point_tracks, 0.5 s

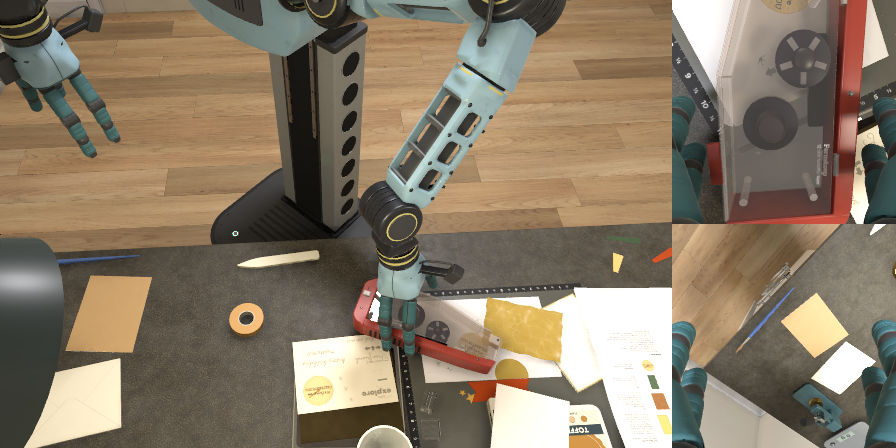R -361 -146 748, 0 59 81, 75 54 -39, 112, tips 19 -66 131, 19 66 131, -19 66 131, -19 -66 131. L 120 140 877, 21 70 68, -38 70 -61, 112, tips 19 66 131, 19 -66 131, -19 -66 131, -19 66 131. Camera 829, 0 -59 -81
0: (32.0, 41.6, 0.651)
1: (45.4, 95.3, 0.773)
2: (99.4, 139.6, 0.722)
3: (0.019, -0.066, 0.131)
4: (0.019, 0.066, 0.131)
5: (-0.019, 0.066, 0.131)
6: (-0.019, -0.066, 0.131)
10: (399.4, 261.3, 0.796)
11: (396.8, 344.6, 0.837)
12: (421.0, 279.2, 0.917)
13: (0.019, 0.066, 0.131)
14: (0.019, -0.066, 0.131)
15: (-0.019, -0.066, 0.131)
16: (-0.019, 0.066, 0.131)

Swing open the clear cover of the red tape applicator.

0: (32.1, 41.3, 0.651)
1: (45.4, 95.1, 0.773)
2: (99.3, 139.4, 0.722)
10: (399.0, 263.2, 0.803)
11: (397.0, 346.0, 0.844)
12: (421.2, 281.1, 0.924)
